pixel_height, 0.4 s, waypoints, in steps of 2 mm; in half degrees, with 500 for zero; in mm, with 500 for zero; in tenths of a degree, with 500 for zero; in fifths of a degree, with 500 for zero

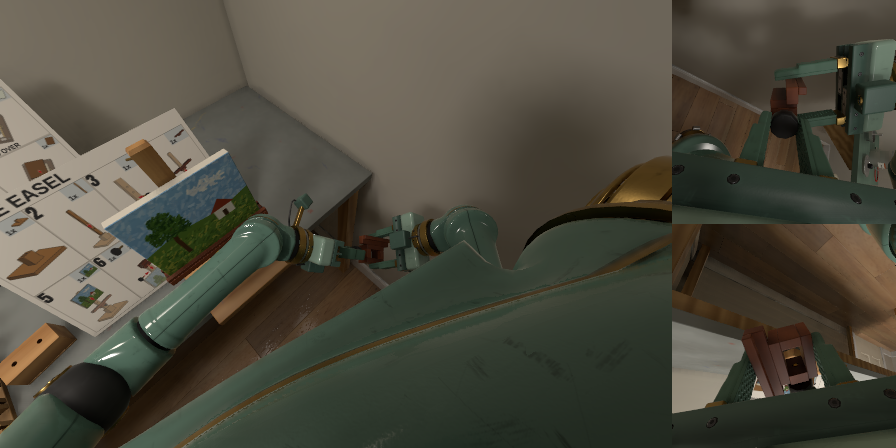R 88 550 246, -65 75 14, 3 21 -98, 56. L 38 522 229, 79 59 15, 58 -65 -49, 28. Base. Head -30 60. Camera 1419, 0 87 50, 100 0 0

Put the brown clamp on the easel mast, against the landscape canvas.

R373251434501499500519 L353251449500499499472 B500500500
